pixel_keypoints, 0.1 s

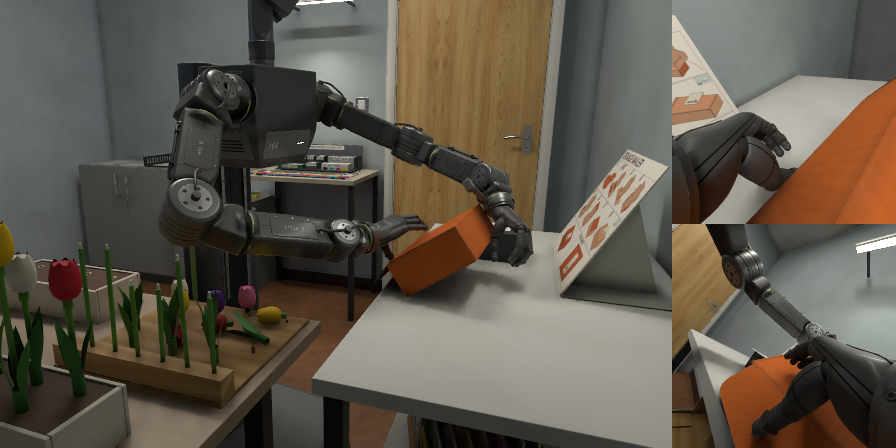R 156 41 1105, 57 51 65, 59 -80 11, 81, tips 15 -9 103, 18 89 104, 3 89 106, -10 90 102, -24 88 86. L 344 70 1006, -34 93 -17, -66 -11 75, 24, tips 12 -21 104, 17 -58 105, 3 -58 105, -10 -58 102, -24 -61 92. Base. Camera 413, 0 -97 -23

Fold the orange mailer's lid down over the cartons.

R543468494560536491587483485t493501499i500500500m500500500l500500500 L681469500654547502676553498t500501500i500500500m500500500r500500500l500500500 B500500500
